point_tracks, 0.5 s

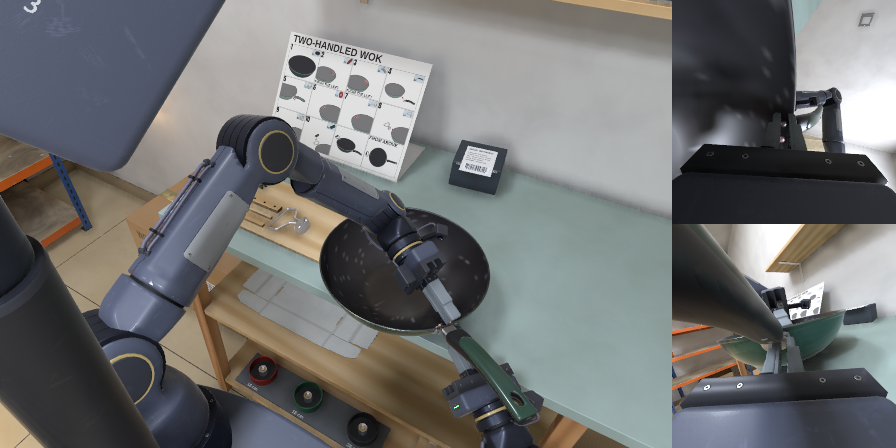R 201 190 805, -35 -80 49, 91 -15 39, 7. L 198 157 814, 49 79 -36, 15 -48 -86, 9. Base. Camera 746, 0 -74 -67
0: (488.2, 403.5, 0.746)
1: (446.4, 336.0, 0.799)
2: (459.2, 332.1, 0.810)
10: (411.2, 256.8, 0.858)
11: (452.2, 311.0, 0.802)
12: (446.2, 316.3, 0.827)
base: (0.000, 0.000, 0.000)

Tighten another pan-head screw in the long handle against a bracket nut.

0: (487.2, 400.9, 0.748)
1: (446.2, 333.4, 0.801)
2: (457.6, 330.0, 0.811)
10: (412.4, 259.2, 0.856)
11: (452.8, 314.3, 0.802)
12: (447.8, 318.6, 0.822)
